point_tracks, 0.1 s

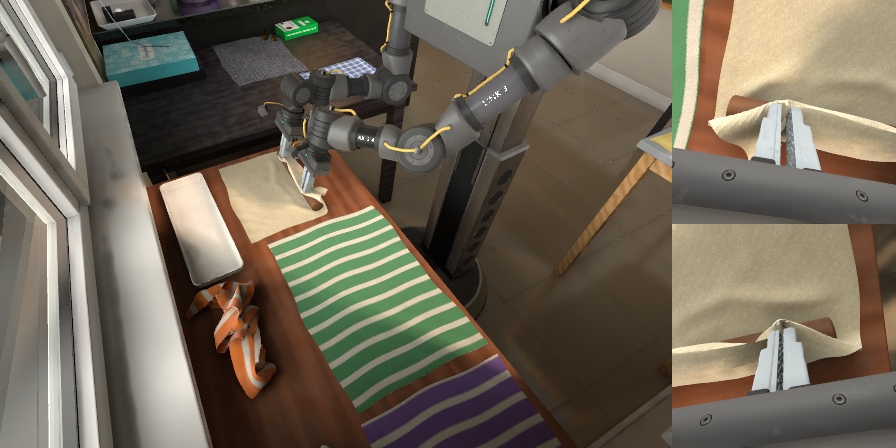R -164 -227 1182, -26 73 64, -44 -68 59, 2. L -86 -109 1080, -27 73 63, -44 -68 59, 7. Camera 1606, -1 -65 -76
0: (290.1, 116.8, 1.106)
1: (284.4, 153.3, 1.175)
2: (281.9, 149.3, 1.189)
10: (314.9, 149.7, 1.004)
11: (303.3, 182.2, 1.088)
12: (307.0, 188.0, 1.072)

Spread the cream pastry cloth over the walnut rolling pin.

0: (289.4, 117.1, 1.105)
1: (283.6, 153.3, 1.176)
2: (281.3, 149.7, 1.187)
10: (314.1, 150.0, 1.004)
11: (302.6, 182.5, 1.088)
12: (306.3, 188.3, 1.072)
